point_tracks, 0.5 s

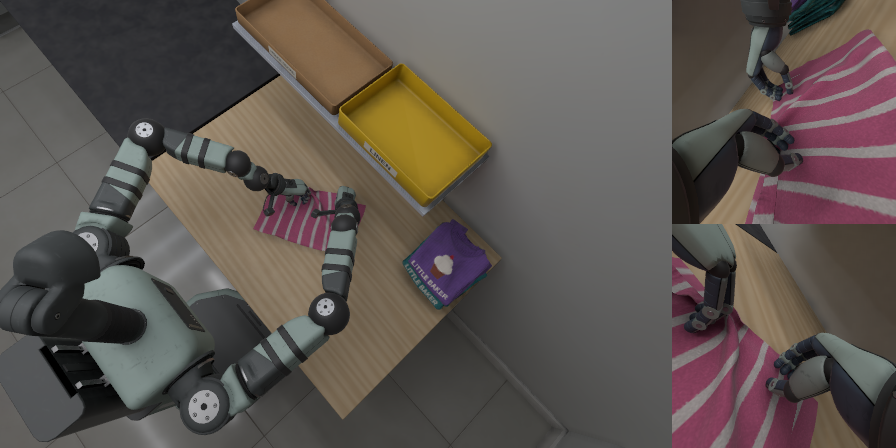R 8 -68 1218, -19 25 95, 23 -93 29, 15, tips 12 25 104, 17 53 105, 3 53 105, -10 53 102. L -116 -69 1211, 4 43 90, -94 32 -12, 15, tips 13 -25 105, 18 -53 105, 4 -53 105, -10 -54 102. Base. Camera 1963, 6 -32 -95
0: (345.5, 189.3, 1.104)
1: (336.1, 206.8, 1.213)
2: (338.6, 196.7, 1.223)
3: (0.012, 0.025, 0.104)
4: (0.017, 0.053, 0.105)
5: (0.003, 0.053, 0.105)
6: (-0.010, 0.053, 0.102)
10: (293.2, 180.9, 1.103)
11: (292.9, 202.8, 1.209)
12: (303.5, 199.3, 1.214)
13: (0.013, -0.025, 0.105)
14: (0.018, -0.053, 0.105)
15: (0.004, -0.053, 0.105)
16: (-0.010, -0.054, 0.102)
base: (0.000, 0.000, 0.000)

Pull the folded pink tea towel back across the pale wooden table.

0: (345.3, 189.6, 1.107)
1: (335.9, 207.2, 1.215)
2: (338.4, 197.1, 1.226)
3: (0.013, 0.026, 0.105)
5: (0.004, 0.054, 0.106)
6: (-0.010, 0.054, 0.102)
10: (293.3, 181.9, 1.108)
11: (293.0, 203.7, 1.214)
12: (303.5, 200.1, 1.218)
13: (0.013, -0.025, 0.104)
14: (0.018, -0.053, 0.106)
15: (0.003, -0.053, 0.105)
